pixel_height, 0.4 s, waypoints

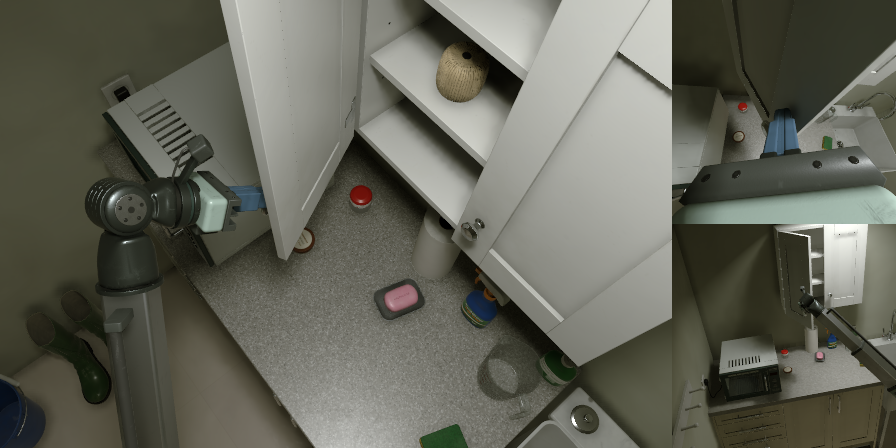R -104 724 403, 74 56 37, 62 -35 -71, 0. Camera 1354, 1 90 44, 100 -1 0

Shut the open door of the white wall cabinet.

R323212630500499500501
